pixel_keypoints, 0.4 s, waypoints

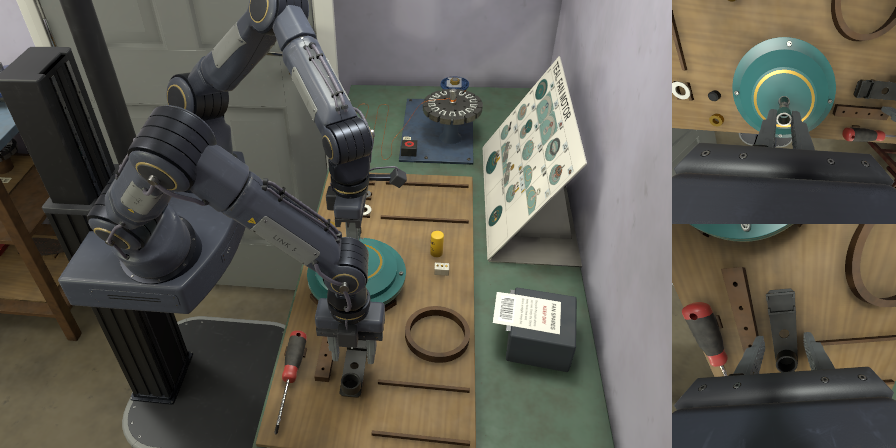R 31 231 1106, 7 75 66, 99 5 -16, 52. L 35 25 1211, 7 75 66, -16 66 -73, 19. Base. Camera 958, -6 -75 -66

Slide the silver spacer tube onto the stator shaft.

R513626500 L515466518516540523518530511 B500500500
